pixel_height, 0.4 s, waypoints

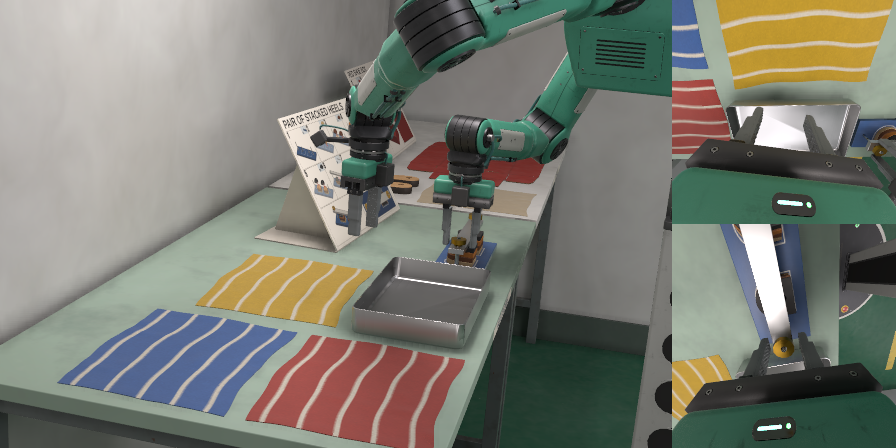R 276 536 1897, 1 100 0, 95 -1 -31, 42. L 77 463 1703, 0 100 0, 46 0 89, 61. Base. Camera 614, 2 26 96, 100 -6 0

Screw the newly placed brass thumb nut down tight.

R459239078500500500500 L362224150500500500500 B500500500
